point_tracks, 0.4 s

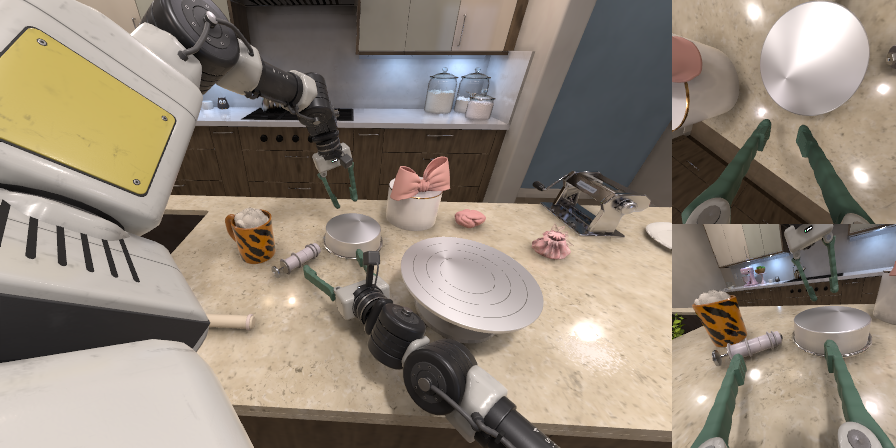R -3 97 641, -39 -32 86, 91 -24 33, 121. L 27 -76 821, 27 77 59, -92 38 -8, 41. Camera 467, 0 -84 -54
0: (357.2, 290.4, 0.538)
1: (305.9, 272.2, 0.618)
2: (359.9, 255.2, 0.664)
10: (333.2, 163.1, 0.751)
11: (334.6, 202.0, 0.818)
12: (352.9, 194.5, 0.823)

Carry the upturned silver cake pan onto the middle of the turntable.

0: (360.1, 288.2, 0.556)
1: (310.6, 269.0, 0.637)
2: (363.5, 254.0, 0.681)
10: (334.7, 178.0, 0.773)
11: (333.5, 214.0, 0.844)
12: (351.9, 208.3, 0.847)
